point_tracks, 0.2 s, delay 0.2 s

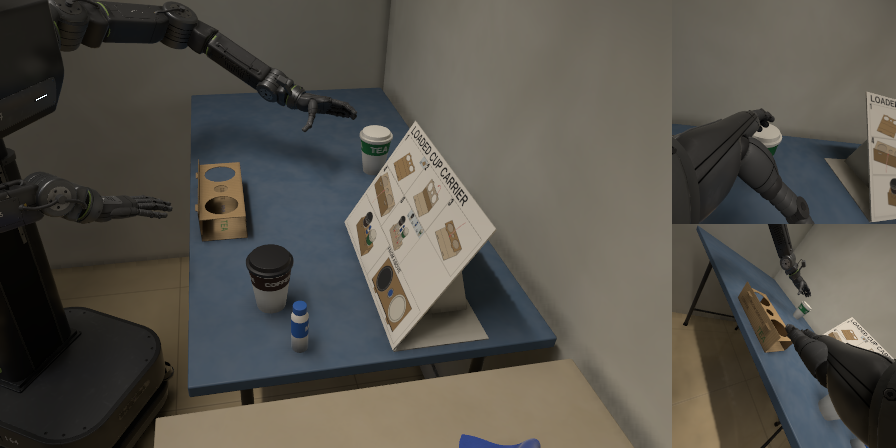R -410 17 1122, 10 72 69, 68 -56 48, 25, tips 47 87 63, 23 120 81, 4 129 85, -15 122 81, -33 101 74. L -12 -260 1475, 39 86 -31, -91 34 -22, 81, tips 13 31 89, 17 -110 90, 3 -111 91, -10 -111 88, -26 -106 69. Base. Camera 1550, 4 -82 -57
0: (106.7, 185.6, 1.040)
1: (120.0, 238.0, 1.111)
2: (139.3, 225.3, 1.133)
3: (0.047, 0.087, 0.063)
4: (0.023, 0.120, 0.081)
5: (0.004, 0.129, 0.085)
6: (-0.015, 0.122, 0.081)
7: (-0.033, 0.101, 0.074)
10: (313.1, 87.8, 1.512)
11: (312.9, 129.6, 1.464)
12: (348.0, 118.2, 1.486)
13: (0.013, 0.031, 0.089)
14: (0.017, -0.110, 0.090)
15: (0.003, -0.111, 0.091)
16: (-0.010, -0.111, 0.088)
17: (-0.026, -0.106, 0.069)
base: (0.000, 0.000, 0.000)

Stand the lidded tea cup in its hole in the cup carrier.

0: (106.6, 185.7, 1.040)
1: (119.8, 238.1, 1.111)
2: (139.3, 225.3, 1.133)
6: (-0.016, 0.122, 0.082)
7: (-0.034, 0.103, 0.072)
10: (315.8, 88.6, 1.525)
11: (318.5, 128.4, 1.470)
12: (352.4, 116.1, 1.497)
13: (0.012, 0.032, 0.089)
base: (0.000, 0.000, -0.001)
